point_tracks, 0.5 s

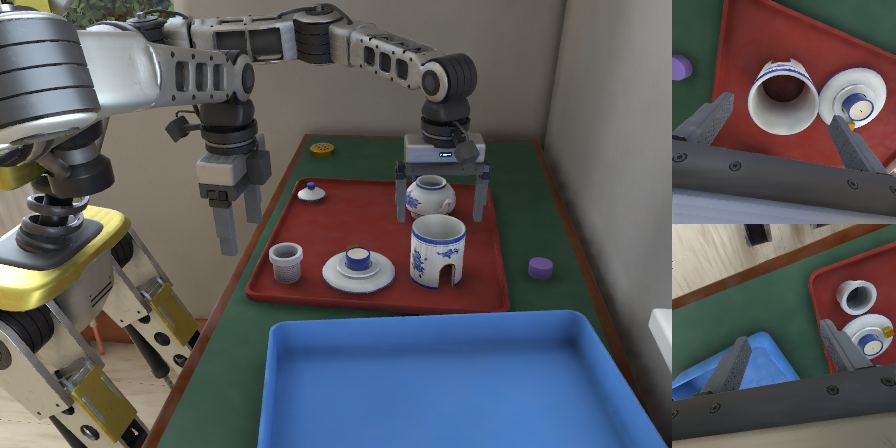R -127 8 799, 3 87 49, 25 -48 84, 77. L 159 -18 910, 3 87 49, -100 0 5, 105. Base. Camera 563, -3 -87 -49
0: (230.6, 146.0, 0.740)
1: (226.5, 247.4, 0.759)
2: (254.1, 211.9, 0.840)
10: (443.2, 138.3, 0.851)
11: (397.5, 211.8, 0.913)
12: (479.5, 211.3, 0.907)
base: (0.000, 0.000, 0.000)

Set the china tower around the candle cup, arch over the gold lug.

0: (230.7, 146.0, 0.740)
1: (226.4, 247.4, 0.759)
2: (254.2, 211.9, 0.840)
10: (442.8, 147.8, 0.859)
11: (397.5, 220.0, 0.921)
12: (478.8, 219.6, 0.915)
